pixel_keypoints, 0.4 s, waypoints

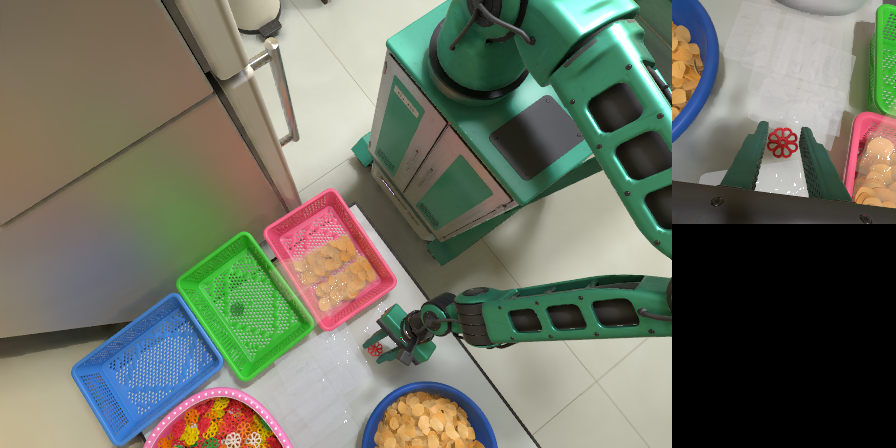R 98 321 921, -42 53 74, -67 -73 14, 39. Camera 1088, 0 -19 -98

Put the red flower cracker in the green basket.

R504661423489696432476670431
